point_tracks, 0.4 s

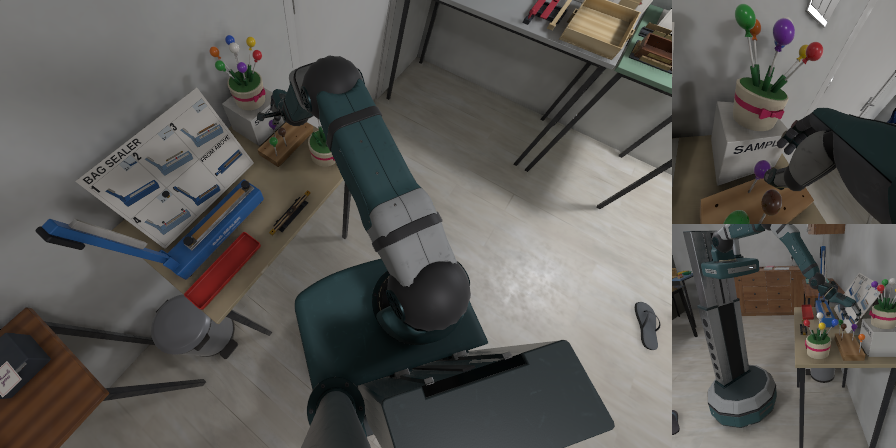R -205 -366 1026, -37 22 90, -7 -97 21, 36, tips 15 21 125, 21 72 125, 4 73 126. Camera 938, 0 -42 -91
0: (281.4, 91.9, 0.918)
1: (273.9, 121.3, 1.020)
2: (273.5, 106.3, 1.032)
3: (0.015, 0.021, 0.125)
4: (0.021, 0.072, 0.125)
5: (0.004, 0.073, 0.126)

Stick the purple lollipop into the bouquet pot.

0: (280.9, 92.3, 0.922)
1: (273.5, 121.6, 1.024)
2: (273.1, 106.6, 1.036)
4: (0.021, 0.073, 0.126)
